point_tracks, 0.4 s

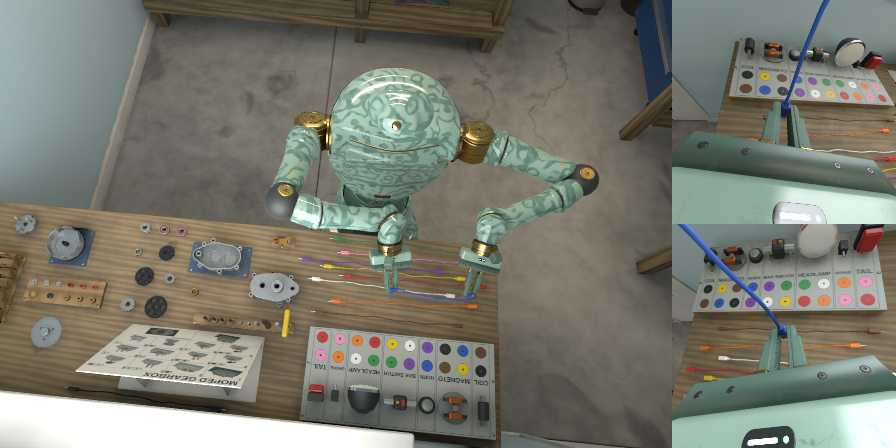R 159 181 1312, 8 90 43, -99 12 -6, 11. L 384 197 1316, -24 95 20, -96 -26 9, 11. Base. Camera 1477, 1 -34 -94
0: (389.0, 249.7, 1.260)
1: (395.7, 285.6, 1.313)
2: (385.1, 286.9, 1.311)
10: (481.1, 252.4, 1.292)
11: (463.2, 290.0, 1.318)
12: (473.8, 292.9, 1.315)
base: (0.000, 0.000, 0.000)

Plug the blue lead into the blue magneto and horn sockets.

0: (388.9, 249.4, 1.260)
1: (393.8, 285.6, 1.312)
2: (386.9, 286.5, 1.311)
10: (481.0, 252.2, 1.292)
11: (465.0, 290.3, 1.317)
12: (471.8, 292.2, 1.315)
base: (0.004, 0.055, 0.002)
